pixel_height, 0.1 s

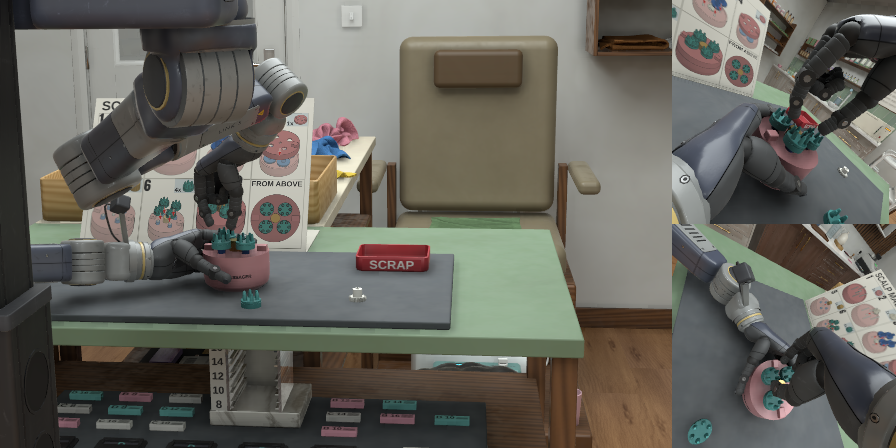R -184 364 1691, 0 100 0, -78 0 62, 17, tips 15 25 124, 15 69 125, 7 44 75, -10 40 66, -22 39 60. L -161 434 1703, 94 26 -22, -28 19 -94, 96, tips 15 10 123, 21 -110 121, 5 -105 126, -12 -103 123, -28 -101 104. Base. Camera 485, 0 22 98, 100 1 0

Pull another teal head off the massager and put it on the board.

R219227109500500500501t500500500i500500500m500500500r500500500l500500501 L236262049499500500492t498485503i495507502m501511501r502505501l500499500 B500500500
